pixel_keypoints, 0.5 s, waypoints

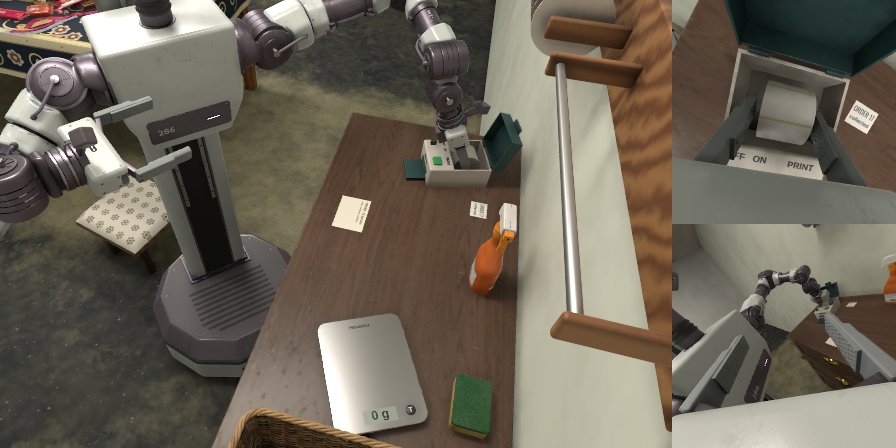R -278 -153 760, 73 -46 50, 62 75 -22, 104. L 335 -168 1230, 40 59 70, 1 76 -65, 68. Camera 864, 2 -65 -76

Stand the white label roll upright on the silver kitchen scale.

R255401500308318500349399500 L616353500629416506624390494
